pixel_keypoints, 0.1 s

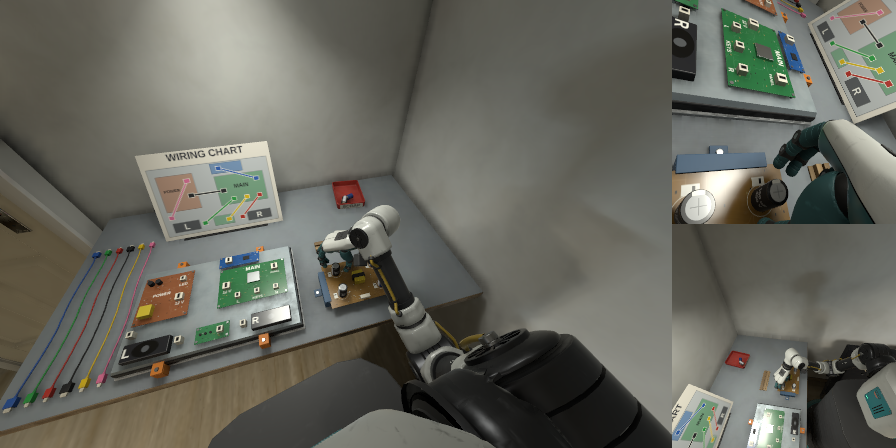R -3 122 667, -2 72 69, -94 -25 24, 48, tips 16 13 124, 24 75 126, 7 76 125, -10 41 59, -22 40 53. Base. Head -25 45. Camera 636, 1 -70 -72

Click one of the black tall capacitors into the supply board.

R503508472515557474489543485t499495500i499510499m500510500r500500504l501499504 B500500500 E500500
